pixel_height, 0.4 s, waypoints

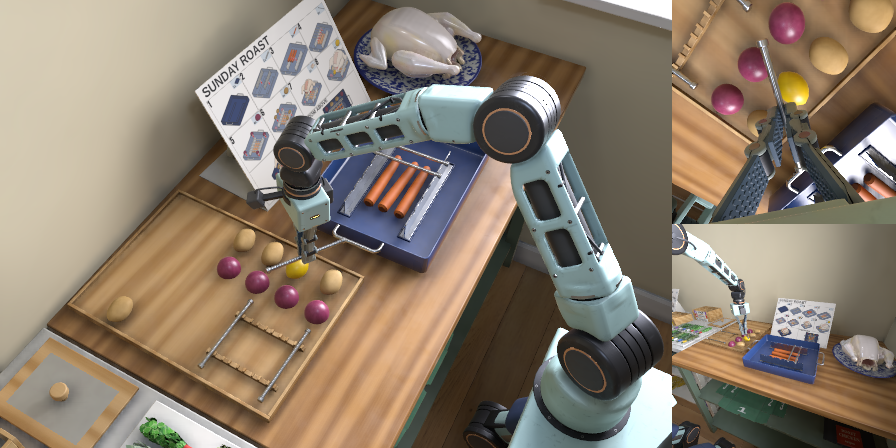R -60 1051 786, 0 100 0, -45 0 90, 6. Base. Camera 1148, 0 78 63, 100 0 0

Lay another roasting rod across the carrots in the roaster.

R352204097500551500494 B500500500
